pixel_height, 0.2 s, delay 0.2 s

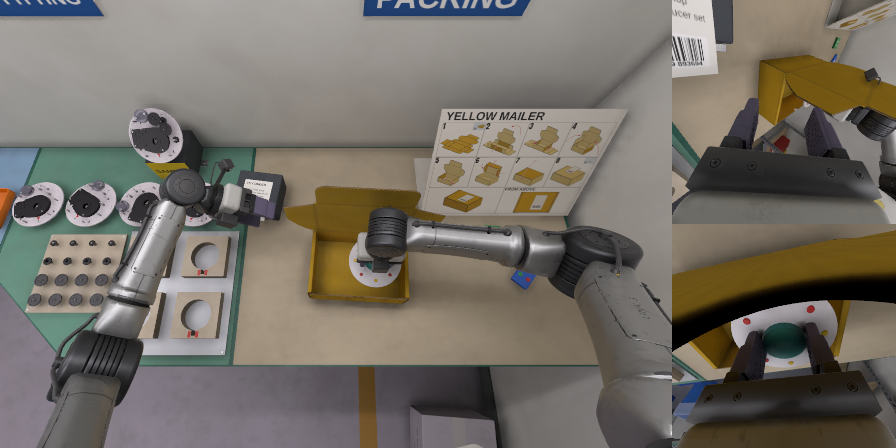R 93 710 192, 0 100 0, 100 0 -4, 51. L -169 664 282, 77 64 -3, 64 -77 -3, 58. Base. Head -11 69. Camera 833, 0 93 36, 100 0 0

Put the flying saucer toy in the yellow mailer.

R373263070500500500494 L261214169 B500500500 E499500
